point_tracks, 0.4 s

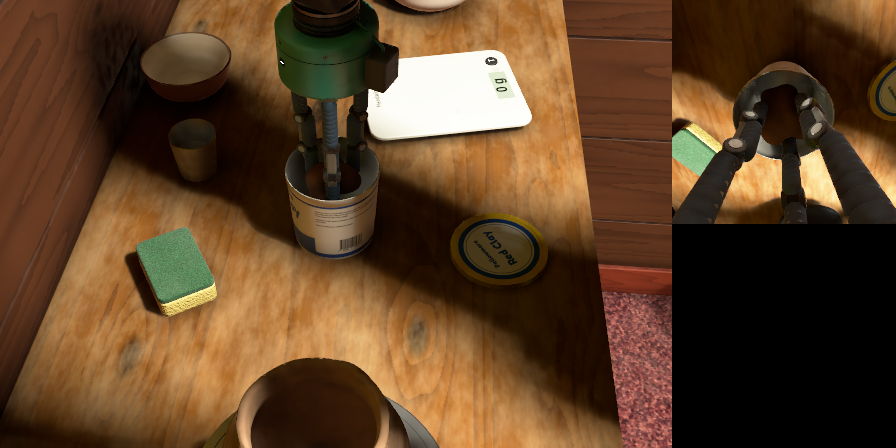R -4 -60 944, 3 68 73, 86 -38 33, 38. Camera 1656, -2 -68 -73
0: (328.1, 84.0, 0.856)
1: (309.2, 179.3, 0.934)
2: (353.6, 160.6, 0.953)

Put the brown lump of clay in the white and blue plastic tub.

0: (329.8, 125.0, 0.895)
1: (311.1, 212.9, 0.973)
2: (353.4, 194.5, 0.992)
